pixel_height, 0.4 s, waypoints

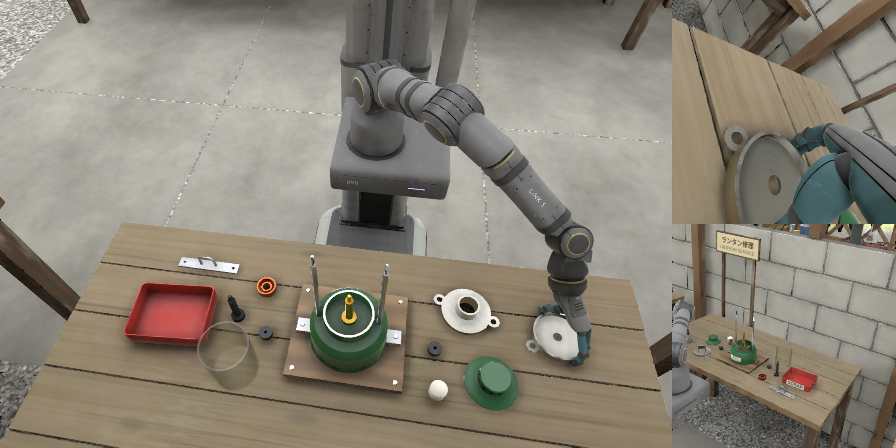R 435 859 358, -13 99 -6, 32 -2 -95, 81, tips 12 -19 98, 18 97 100, 3 97 101. Base. Camera 868, -2 80 60, 100 2 0

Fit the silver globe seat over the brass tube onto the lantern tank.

R558334009t500501501i500497501m500494503 B500500500
